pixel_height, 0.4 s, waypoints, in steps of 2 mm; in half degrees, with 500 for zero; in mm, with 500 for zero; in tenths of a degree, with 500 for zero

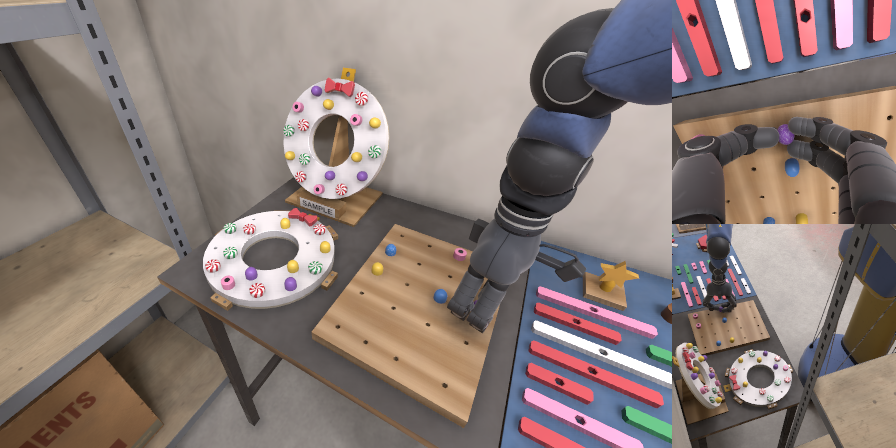R 229 428 317, -1 100 1, -71 0 -70, 9, tips 0 -17 158, 15 14 160, -15 15 160. Base. Camera 1263, 0 62 78, 100 1 0

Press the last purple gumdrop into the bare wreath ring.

R466286434500500500491t500504498i500496498m500495498 B500500500
